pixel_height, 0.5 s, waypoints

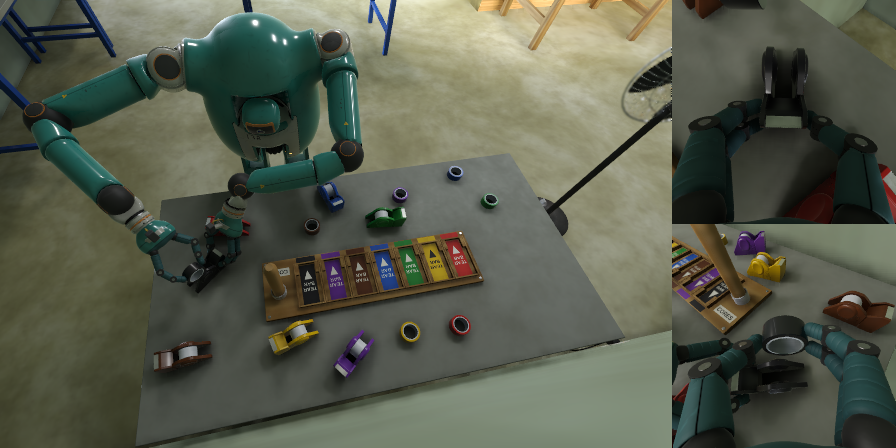R -357 754 297, 64 59 -50, -62 1 -78, 44, tips 0 -31 145, 12 30 146, -12 31 146. L -329 843 373, -39 73 -55, -81 0 58, 38, tips 0 27 145, 12 -28 146, -12 -28 146. Base. Camera 879, 2 87 50, 100 -3 0

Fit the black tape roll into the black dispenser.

R187259119490493489485t500518495i500487497m500483496 L217255032500500500485t500476492i500520494m500519495 B500500500
